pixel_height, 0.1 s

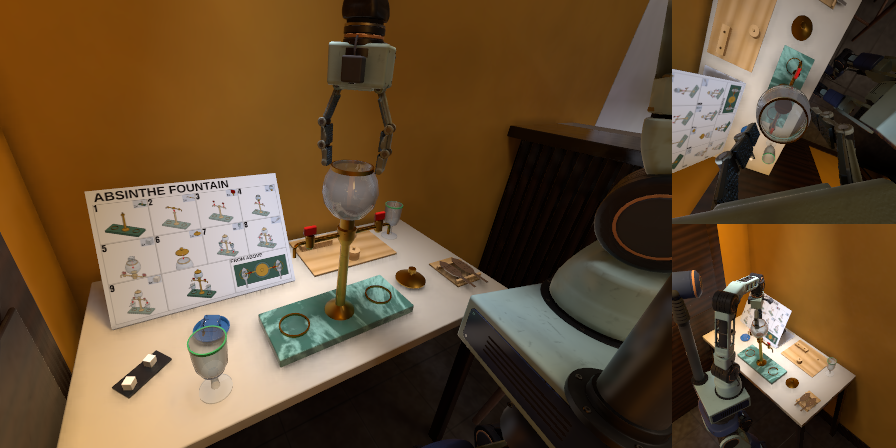R 41 148 547, 0 100 -1, 93 0 -36, 90. Base. Camera 535, 3 46 89, 100 -6 0

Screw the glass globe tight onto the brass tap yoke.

R352159387500446500500
